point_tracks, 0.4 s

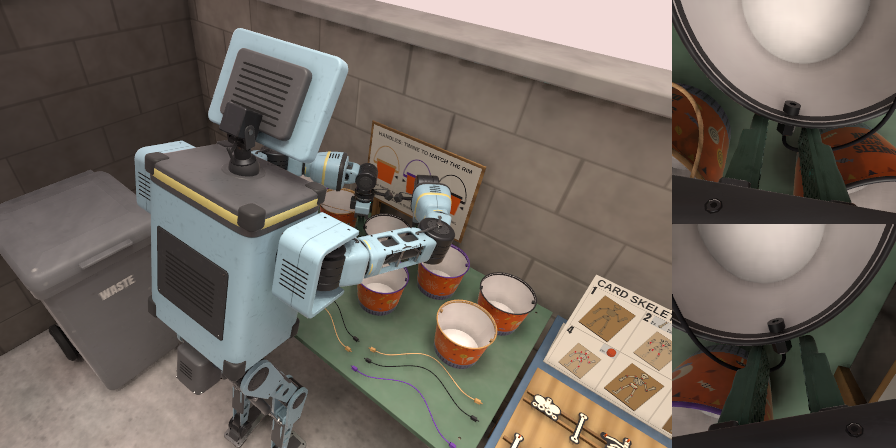R 285 35 1475, -4 77 64, 19 -62 76, 25. L 89 4 1497, -6 77 63, -17 62 -77, 25. Base. Camera 1081, 5 -77 -64
0: (420.7, 206.2, 1.398)
1: (414.6, 237.1, 1.458)
2: (415.1, 228.9, 1.492)
10: (363.2, 197.3, 1.421)
11: (358.9, 228.0, 1.480)
12: (360.5, 220.3, 1.515)
base: (0.000, 0.000, 0.000)

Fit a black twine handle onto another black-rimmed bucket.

0: (422.4, 200.7, 1.383)
1: (416.1, 232.1, 1.443)
2: (416.9, 224.0, 1.477)
10: (363.4, 191.7, 1.406)
11: (359.1, 222.9, 1.465)
12: (360.5, 215.1, 1.500)
